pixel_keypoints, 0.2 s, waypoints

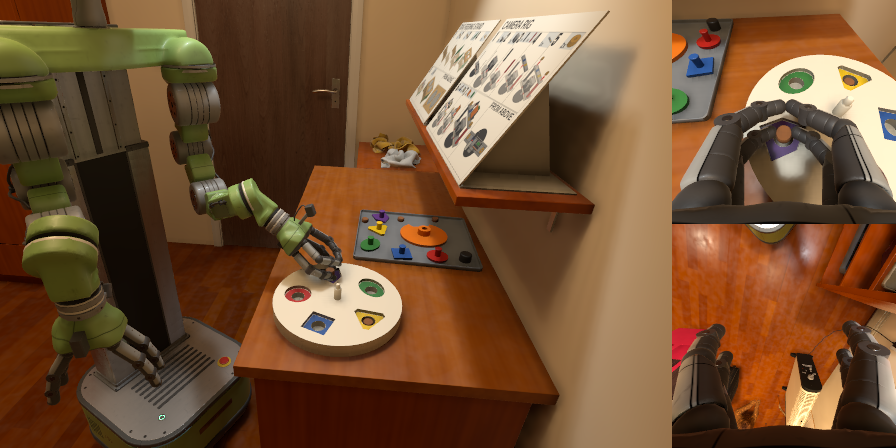R -375 256 621, -3 89 46, 97 -9 24, 126, tips 18 -74 147, 18 74 147, -18 74 147, -18 -74 147. L -5 96 883, 79 61 10, -24 44 -86, 0, tips 18 8 143, 18 -6 142, -18 -16 146, -18 16 146. Base. Camera 551, 3 -89 -46

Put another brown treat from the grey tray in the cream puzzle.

R254646500 L456514502495566496498555507t500509502i500490503m500500499r500500499 B500500500
